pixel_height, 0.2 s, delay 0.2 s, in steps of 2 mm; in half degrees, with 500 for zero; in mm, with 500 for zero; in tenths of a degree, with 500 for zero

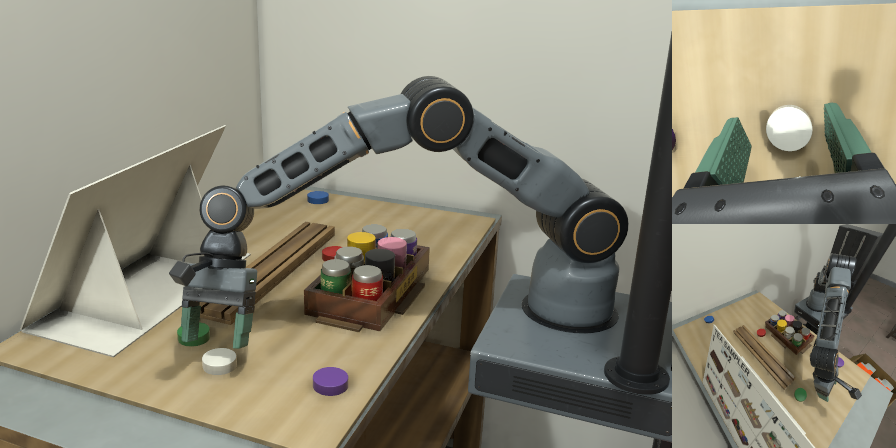R -181 578 983, -10 91 -39, -97 1 25, 70. Base. Camera 1444, 0 38 93, 100 0 0

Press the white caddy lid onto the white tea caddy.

R214337431500500501500 B500500500
